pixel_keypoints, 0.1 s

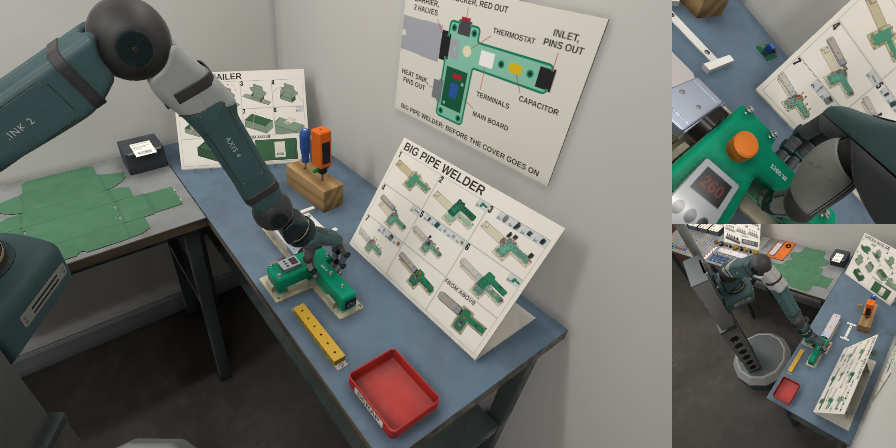R -24 103 972, 4 83 55, 83 -33 45, 33, tips 15 21 124, 21 69 125, 4 70 125. Base. Camera 1520, 1 -79 -61

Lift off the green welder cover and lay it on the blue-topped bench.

R486499499482570502495561495t501518496i500488497m500493498 B500500500
